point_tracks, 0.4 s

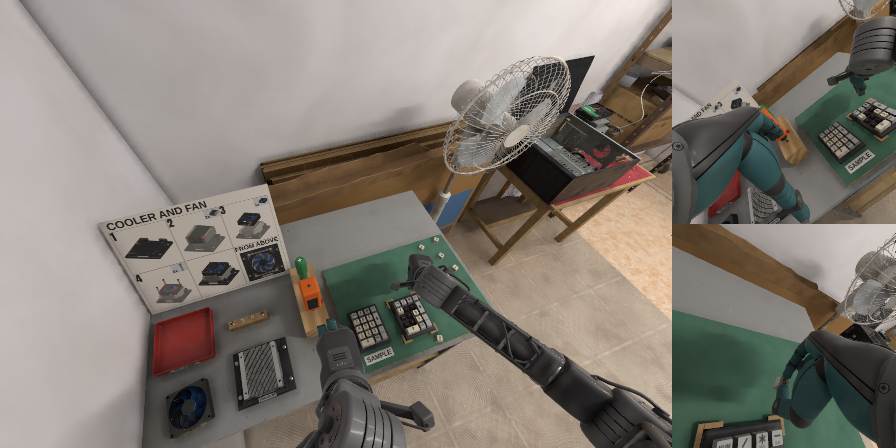R 223 163 807, 1 58 81, 18 -80 57, 4, tips 18 33 106, 18 59 108, 7 45 63, -10 43 56. L 16 254 497, 0 59 81, 23 78 -58, 96, tips 15 12 123, 21 -106 124, 4 -106 125, -13 -107 122. Base. Camera 799, 0 -59 -81
0: (418.9, 258.4, 0.710)
1: (409.1, 281.0, 0.801)
2: (409.3, 273.7, 0.814)
3: (0.018, 0.033, 0.106)
4: (0.018, 0.059, 0.108)
5: (0.007, 0.045, 0.063)
6: (-0.010, 0.043, 0.056)
10: (345.3, 346.1, 0.400)
11: (351.8, 396.7, 0.464)
12: (336.1, 328.8, 0.531)
13: (0.015, 0.012, 0.123)
14: (0.021, -0.106, 0.124)
15: (0.004, -0.106, 0.125)
16: (-0.013, -0.107, 0.122)
base: (0.000, 0.000, 0.000)

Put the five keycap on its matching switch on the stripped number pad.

0: (420.8, 289.3, 0.662)
1: (411.7, 309.2, 0.753)
2: (408.9, 302.4, 0.765)
3: (0.018, 0.037, 0.104)
4: (0.019, 0.053, 0.105)
5: (0.007, 0.044, 0.063)
10: (345.4, 346.1, 0.401)
11: (351.7, 396.7, 0.464)
12: (336.1, 328.8, 0.531)
